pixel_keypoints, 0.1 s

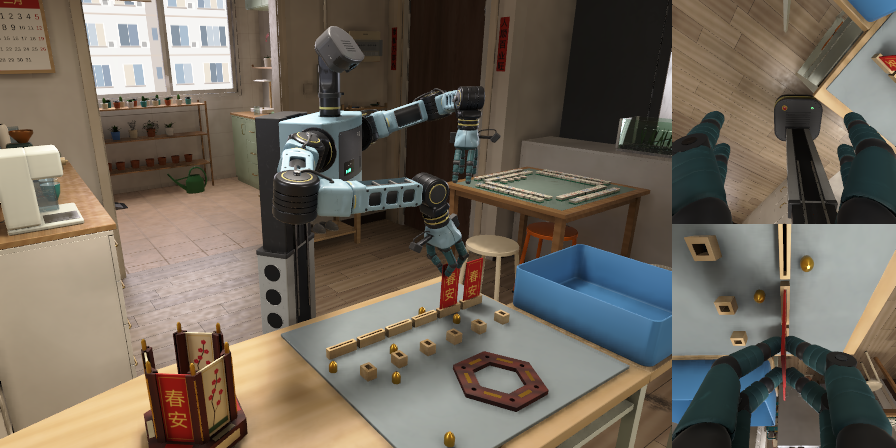R 279 103 1200, 33 81 48, -53 -26 81, 0, tips 18 -7 130, 19 7 131, -19 7 131, -19 -6 131. L 384 -148 1470, 1 95 32, -37 30 -88, 112, tips 19 66 131, 19 -66 131, -19 -66 131, -19 66 131. Base. Camera 620, -1 -95 -32

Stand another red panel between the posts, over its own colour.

R595481470612547467606542468t500510495i500481490m500482490r500521489 L630364500 B500500500
